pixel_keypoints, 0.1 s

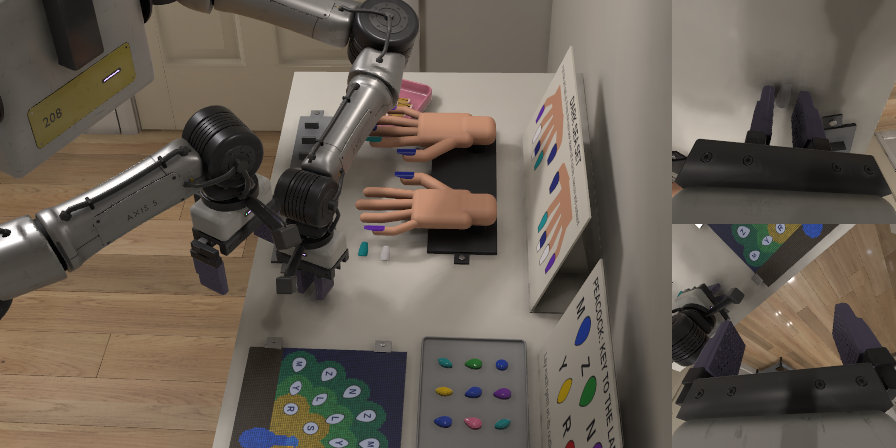R -119 39 1392, 6 74 67, -58 57 -58, 94. L -31 90 1701, 6 74 67, -87 -30 40, 22. Base. Camera 1232, -6 -74 -67

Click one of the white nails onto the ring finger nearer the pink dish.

R392436500 L473507504467586503490600503 B500500500
